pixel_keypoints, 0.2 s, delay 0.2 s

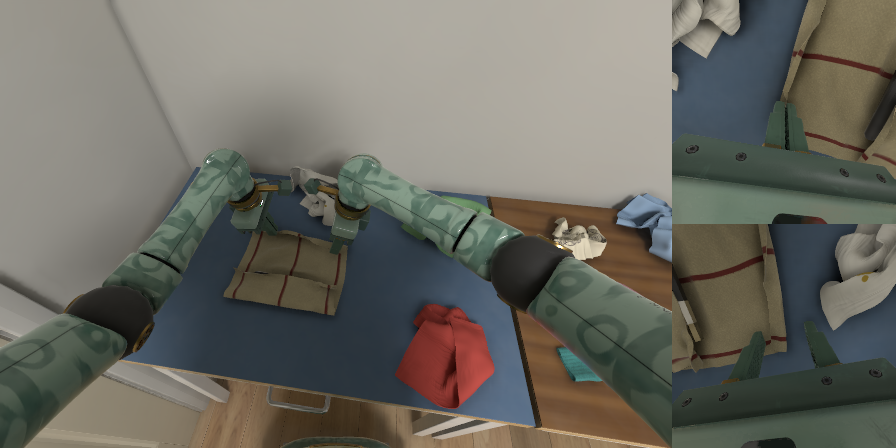R 3 34 704, -20 55 81, 17 -80 58, 50. L -151 12 723, 23 52 82, -16 85 -50, 2. Base. Head 0 52. Camera 1383, 0 -62 -79

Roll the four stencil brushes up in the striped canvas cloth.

R512478513 L412462500434514497437498502 B500500500 E500500
